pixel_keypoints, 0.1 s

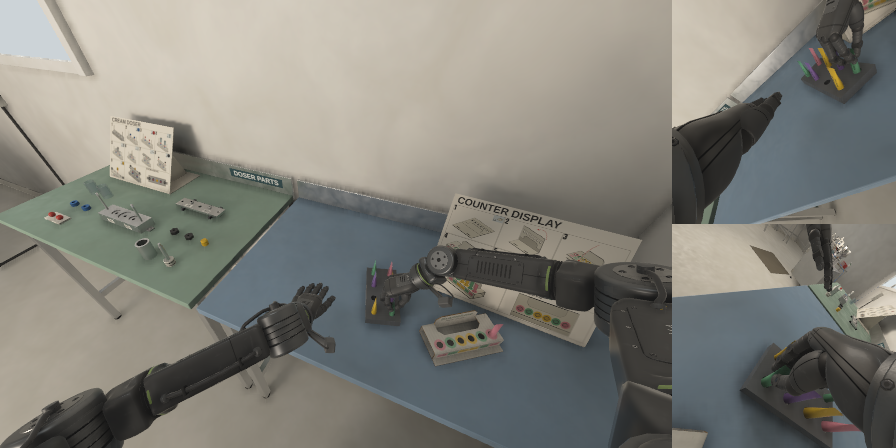R 155 222 704, 0 76 65, -99 -7 8, 3, tips 13 30 104, 20 44 105, 5 46 105, -8 34 55, -18 33 49. L -51 231 620, 2 70 71, -22 70 -68, 25, tips 46 -87 62, 23 -121 81, 4 -129 86, -15 -122 82, -33 -103 71. Base. Camera 691, 0 -76 -65

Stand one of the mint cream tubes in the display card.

R567564461563609464557608464t502514495i498494497m500494497r500500498l501500498 L473605501476654505480632497t500500500i500500500m500500500r500500500l500500500 B500500500
